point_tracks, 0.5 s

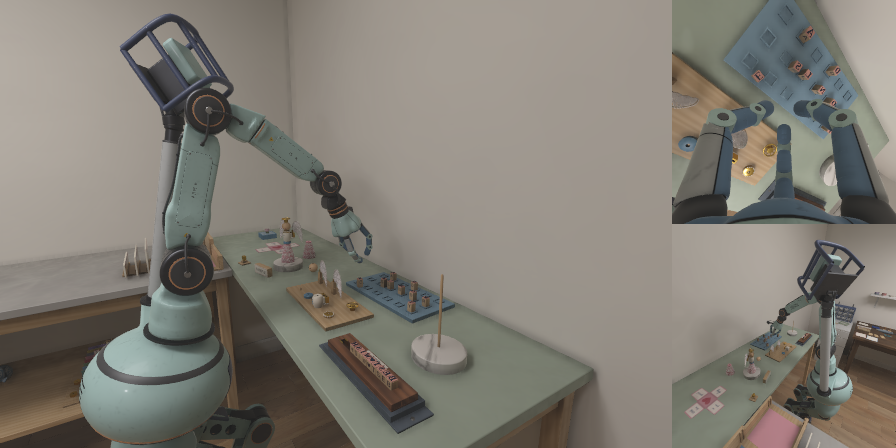R 74 95 1047, 41 84 35, 68 -2 -73, 27, tips 0 -22 147, 19 11 147, -18 11 147. Base. Camera 458, -2 -98 -22
0: (343.2, 221.0, 1.004)
1: (353.5, 253.4, 1.064)
2: (364.6, 254.1, 1.029)
3: (0.000, -0.022, 0.147)
4: (0.019, 0.011, 0.147)
5: (-0.018, 0.011, 0.147)
base: (0.000, 0.000, 0.000)

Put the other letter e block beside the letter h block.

0: (357.4, 228.2, 1.081)
1: (352.6, 262.6, 1.122)
2: (364.3, 265.2, 1.092)
4: (0.018, 0.010, 0.147)
